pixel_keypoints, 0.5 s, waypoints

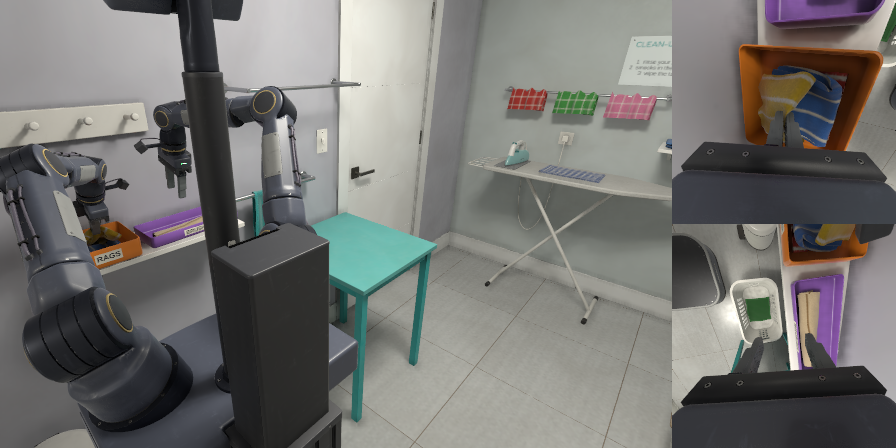R -481 -106 1138, -16 84 52, -71 -47 53, 60. L -723 16 1134, -31 72 62, 66 64 -40, 3. Base. Camera 796, 1 -92 -40

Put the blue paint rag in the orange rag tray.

R338391500 L260472498267525491263517496 B500500500
